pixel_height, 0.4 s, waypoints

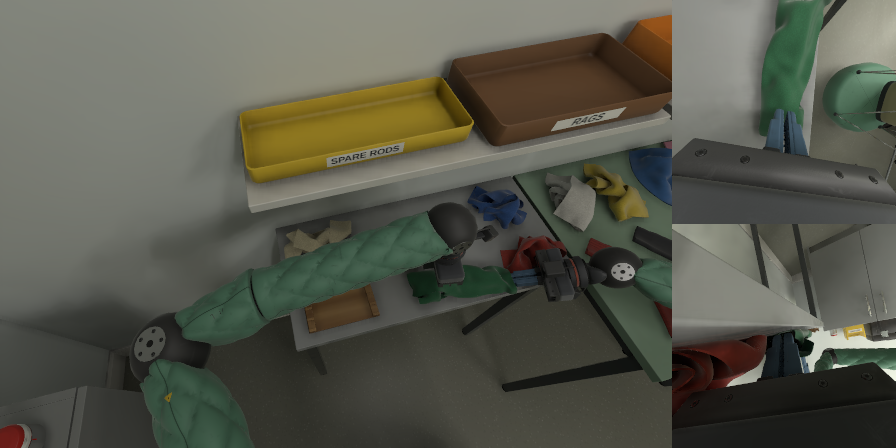R 394 730 285, -90 44 5, -5 0 -100, 3. L 221 668 276, 20 98 1, 4 0 -100, 4. Base. Camera 748, -2 85 52, 100 3 0

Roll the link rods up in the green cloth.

R506279018500500500503 L492260072498501492503 B500500500
